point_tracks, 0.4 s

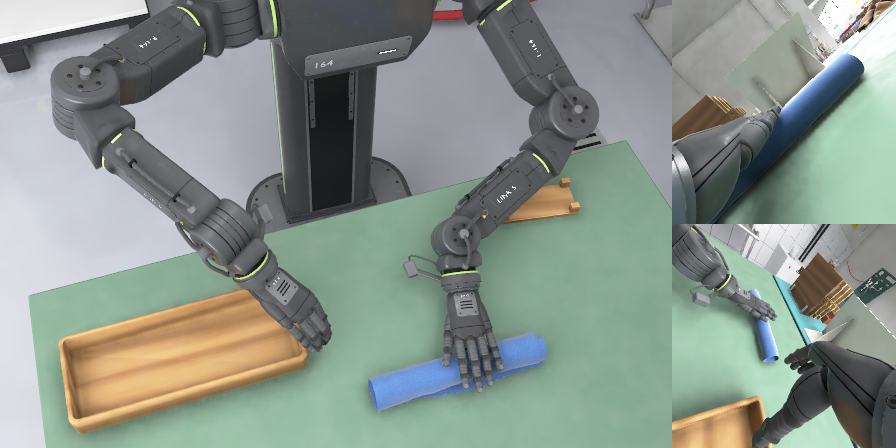R -58 140 1189, 0 55 83, 86 42 -28, 81, tips 12 -11 103, 18 89 104, 3 90 105, -10 90 102, -24 87 86. L 202 223 1311, 6 88 47, -10 -47 88, 23, tips 46 -88 61, 22 -118 84, 4 -129 86, -15 -122 82, -34 -106 69. Base. Camera 1207, 0 -55 -83
0: (292.2, 277.5, 1.089)
1: (267.6, 302.6, 1.203)
2: (325.3, 333.6, 1.175)
3: (0.012, -0.011, 0.103)
4: (0.018, 0.089, 0.104)
5: (0.003, 0.090, 0.105)
6: (-0.010, 0.090, 0.102)
7: (-0.024, 0.087, 0.086)
10: (460.1, 298.6, 1.254)
11: (455.8, 352.2, 1.330)
12: (462.0, 368.3, 1.292)
13: (0.046, -0.088, 0.061)
14: (0.022, -0.118, 0.084)
15: (0.004, -0.129, 0.086)
16: (-0.015, -0.122, 0.082)
17: (-0.034, -0.106, 0.069)
base: (0.000, 0.000, 0.000)

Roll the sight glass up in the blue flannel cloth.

0: (292.3, 277.8, 1.089)
1: (267.7, 302.8, 1.203)
2: (325.4, 333.9, 1.175)
3: (0.013, -0.011, 0.103)
4: (0.018, 0.090, 0.104)
5: (0.003, 0.089, 0.105)
7: (-0.024, 0.088, 0.086)
10: (477.8, 339.7, 1.215)
11: (472.2, 392.0, 1.292)
12: (479.4, 410.7, 1.252)
13: (0.047, -0.088, 0.063)
14: (0.022, -0.120, 0.082)
17: (-0.033, -0.105, 0.069)
